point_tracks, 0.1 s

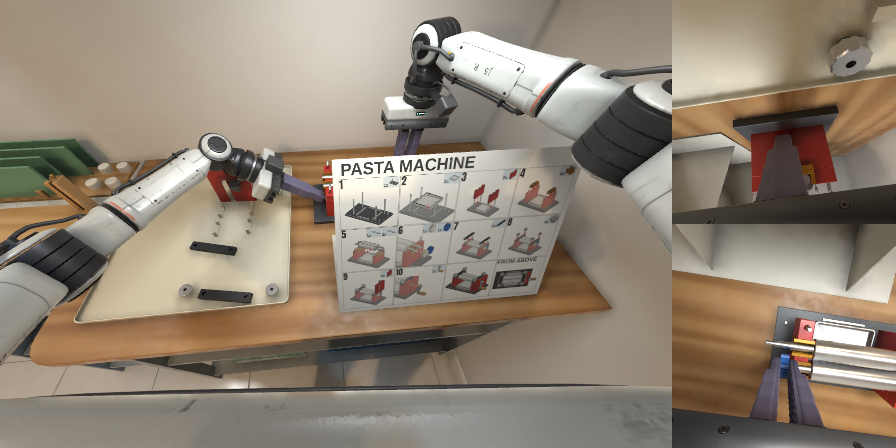R 162 -143 593, -1 61 79, -100 7 -6, 11. L -44 -74 620, 81 29 50, -9 -79 61, 0. Base. Camera 490, 0 -61 -80
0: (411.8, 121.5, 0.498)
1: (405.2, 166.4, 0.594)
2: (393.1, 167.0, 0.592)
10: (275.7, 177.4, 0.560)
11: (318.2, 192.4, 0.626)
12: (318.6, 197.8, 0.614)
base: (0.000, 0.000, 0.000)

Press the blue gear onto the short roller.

0: (412.6, 121.6, 0.497)
1: (403.5, 166.5, 0.593)
2: (395.7, 166.9, 0.592)
10: (275.7, 177.4, 0.560)
11: (318.2, 192.3, 0.626)
12: (318.6, 198.0, 0.613)
